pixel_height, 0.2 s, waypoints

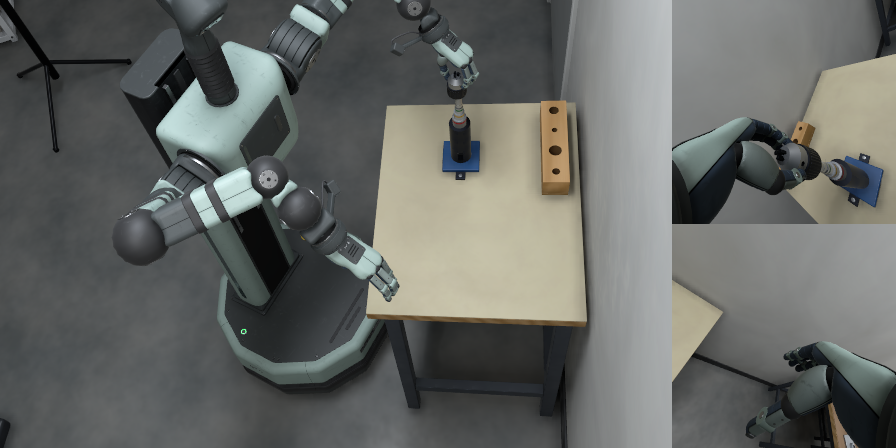R -142 1215 631, 0 100 0, 86 0 -51, 81, tips 13 -10 103, 18 89 104, 3 90 105, -11 90 102. L 47 1320 1147, 0 100 0, -85 0 53, 29, tips 12 -19 104, 20 -61 105, 5 -60 105, -8 -36 47. Base. Camera 1611, -14 84 52, 99 16 0

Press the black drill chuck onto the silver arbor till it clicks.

R368275396500500500500 L456081283499500500485t503470489i498516496m500514494r500500500 B500500500
